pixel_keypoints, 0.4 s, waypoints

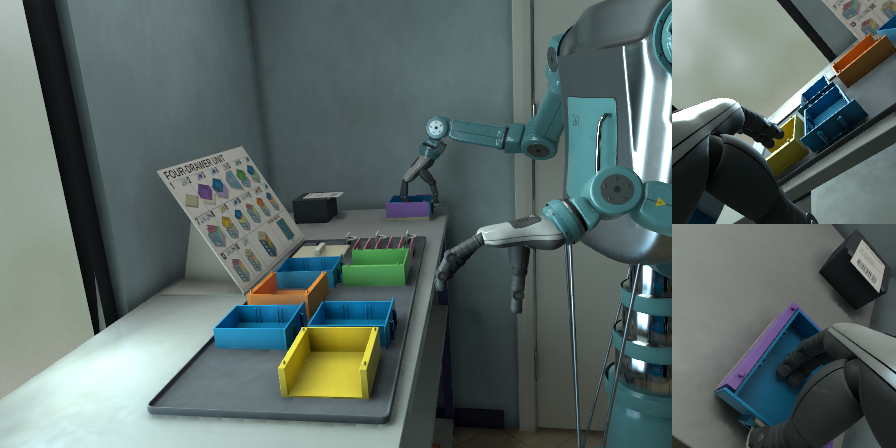R 256 -64 1609, 32 93 16, -91 25 33, 56, tips 15 11 124, 21 82 125, 4 82 125. L 208 99 791, -33 91 23, 94 33 6, 96, tips 15 12 123, 21 -106 124, 4 -106 125. Base. Camera 1184, -9 -97 -23

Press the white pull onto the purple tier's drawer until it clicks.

R573414501597467502575476500t501503500i500500500m500499500 L675488500 B500500500
